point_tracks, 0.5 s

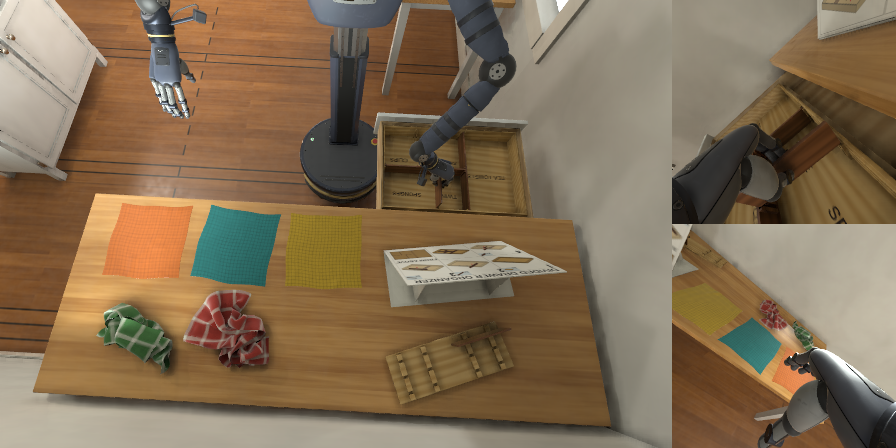R -407 -352 847, -1 31 95, -4 95 -31, 96, tips 15 -12 123, 21 106 124, 4 106 125, -13 107 122, -28 104 102. L 407 -157 1217, 10 33 94, -98 -13 15, 0, tips 15 -38 123, 23 -53 125, 6 -51 125, -10 -43 56, -22 -42 51. Base. Camera 1202, 1 -30 -95
0: (165.1, 60.0, 0.733)
1: (191.3, 78.3, 0.865)
2: (183.5, 113.0, 0.829)
3: (0.015, -0.012, 0.123)
4: (0.021, 0.106, 0.124)
5: (0.004, 0.106, 0.125)
6: (-0.013, 0.107, 0.122)
7: (-0.028, 0.104, 0.102)
10: (445.1, 168.3, 1.104)
11: (435.3, 183.0, 1.218)
12: (440.5, 183.6, 1.215)
13: (0.015, -0.038, 0.123)
14: (0.023, -0.053, 0.125)
15: (0.006, -0.051, 0.125)
16: (-0.010, -0.043, 0.056)
17: (-0.022, -0.042, 0.051)
base: (0.000, 0.000, 0.000)

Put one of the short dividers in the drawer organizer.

0: (165.0, 59.9, 0.733)
1: (191.2, 78.3, 0.865)
2: (183.4, 113.0, 0.830)
10: (444.6, 169.2, 1.108)
11: (435.0, 183.6, 1.223)
12: (440.2, 184.2, 1.220)
13: (0.020, -0.071, 0.105)
14: (0.019, -0.035, 0.116)
15: (0.005, -0.033, 0.114)
16: (-0.010, -0.044, 0.056)
